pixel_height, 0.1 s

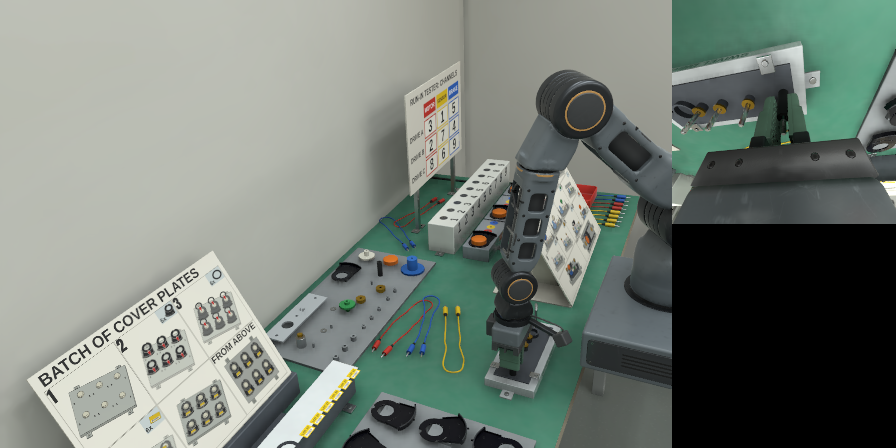R 268 818 980, 0 100 0, -51 0 -86, 13. Base. Camera 878, -5 44 90, 99 11 0

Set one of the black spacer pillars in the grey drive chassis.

R511359059500500500515 B500500500
